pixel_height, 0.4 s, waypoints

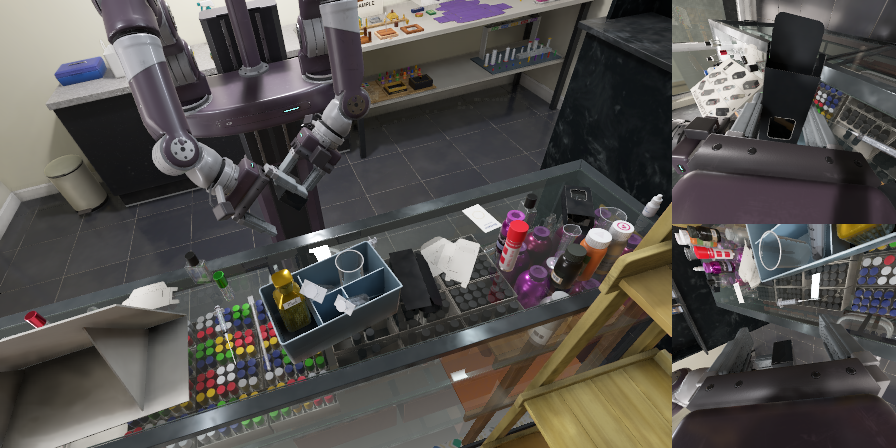R -158 489 540, 65 75 10, -70 64 -31, 94. L -160 510 643, -68 65 -33, 67 74 9, 55. Base. Camera 682, -8 70 71, 99 11 0

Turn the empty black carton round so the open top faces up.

R264206212456447503500 L289184173504496502496 B500500500
